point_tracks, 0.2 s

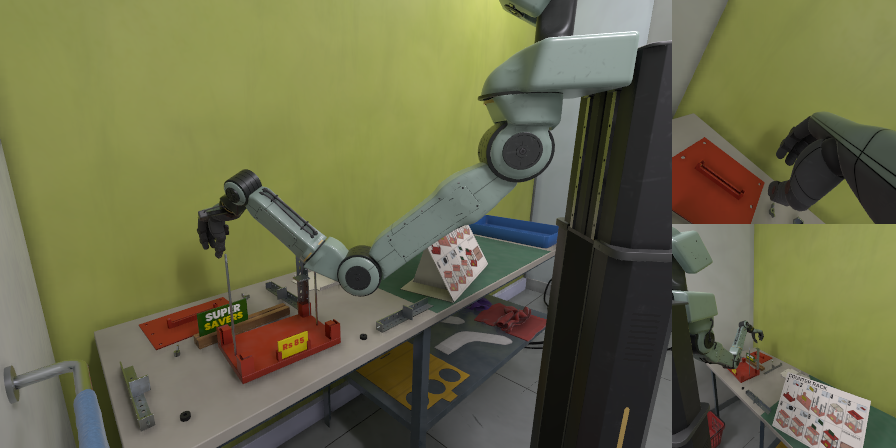R -350 68 998, -14 88 46, -67 -42 61, 37, tips 20 28 149, 30 84 150, 8 84 150, -13 49 80. Base. Camera 528, -2 -97 -24
0: (211.9, 209.0, 0.943)
1: (217.6, 251.3, 0.981)
2: (208.5, 242.2, 1.015)
3: (0.020, 0.028, 0.149)
4: (0.030, 0.084, 0.150)
5: (0.008, 0.084, 0.150)
6: (-0.013, 0.049, 0.080)
base: (0.000, 0.000, 0.000)

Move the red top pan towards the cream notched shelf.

0: (212.5, 213.2, 0.946)
1: (218.1, 255.2, 0.983)
2: (209.0, 245.9, 1.018)
3: (0.020, 0.027, 0.149)
5: (0.008, 0.083, 0.150)
